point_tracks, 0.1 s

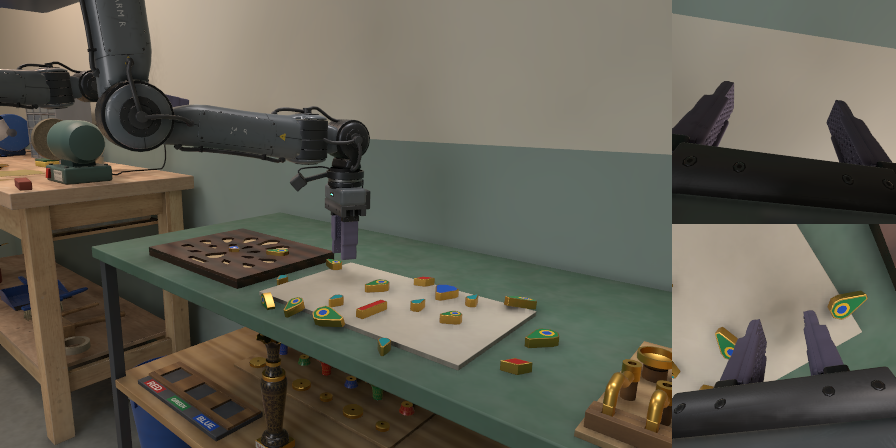R 15 49 981, -1 98 22, -33 -21 92, 39. L -419 -310 1326, 69 2 73, -71 -20 68, 94. Base. Camera 323, 1 -98 -21
0: (344.0, 186.2, 0.955)
1: (348.6, 252.6, 0.953)
2: (337.8, 244.7, 1.008)
10: (126.8, 93.3, 1.239)
11: (161.8, 102.0, 1.365)
12: (183.8, 103.6, 1.288)
base: (0.000, 0.000, 0.000)

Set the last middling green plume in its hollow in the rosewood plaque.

0: (365.5, 191.3, 0.921)
1: (371.9, 260.0, 0.921)
2: (356.5, 251.8, 0.973)
10: (126.9, 93.3, 1.239)
11: (161.9, 101.9, 1.365)
12: (183.8, 103.6, 1.288)
